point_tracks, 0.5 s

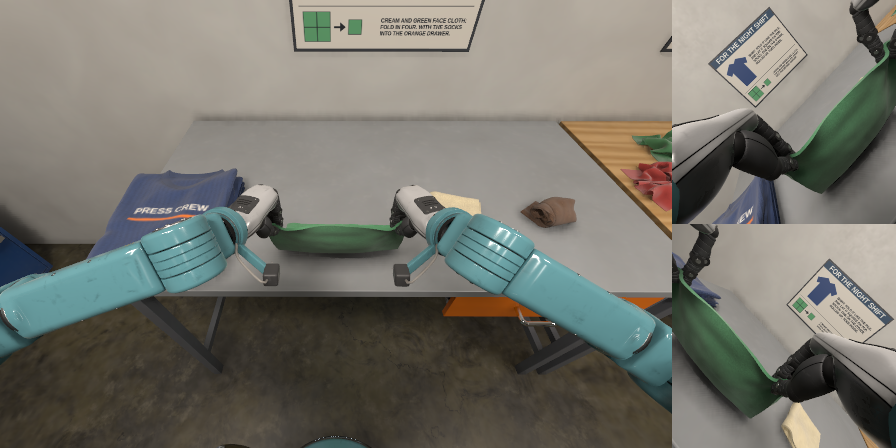R 115 2 528, -8 33 94, -19 -93 31, 0, tips 15 40 125, 22 50 126, 4 49 125. L -112 1 528, 8 33 94, -20 93 -31, 0, tips 16 -39 125, 21 -49 125, 4 -47 125. Base. Head 0 49. Camera 1399, 0 -66 -75
0: (421.0, 196.8, 0.415)
1: (398.9, 229.2, 0.525)
2: (396.1, 219.0, 0.531)
3: (0.015, 0.040, 0.125)
4: (0.022, 0.050, 0.126)
5: (0.004, 0.049, 0.125)
10: (250.6, 196.3, 0.416)
11: (272.5, 228.6, 0.525)
12: (275.4, 218.5, 0.531)
13: (0.016, -0.039, 0.125)
14: (0.021, -0.049, 0.125)
15: (0.004, -0.047, 0.125)
base: (0.000, 0.000, 0.000)
head: (0.001, 0.850)

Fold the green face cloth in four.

0: (425.8, 131.0, 0.380)
1: (405.0, 191.0, 0.479)
2: (401.0, 181.7, 0.489)
3: (0.021, 0.080, 0.102)
4: (0.018, 0.023, 0.111)
5: (0.005, 0.035, 0.117)
10: (246.5, 130.0, 0.381)
11: (266.4, 190.3, 0.479)
12: (270.5, 181.0, 0.489)
13: (0.020, -0.078, 0.102)
14: (0.018, -0.022, 0.109)
15: (0.006, -0.033, 0.117)
